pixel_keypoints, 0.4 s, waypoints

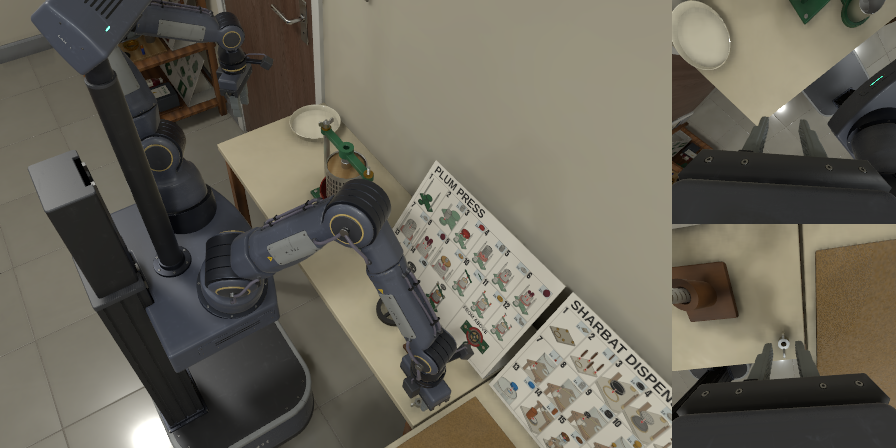R 181 374 1241, 1 63 78, 49 67 -55, 32. L -252 -313 1526, 1 63 78, -24 76 -61, 43. Base. Camera 1236, -1 -63 -78

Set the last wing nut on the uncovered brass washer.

R588728515575748514588777514 L398266500401334500409312500 B500500500
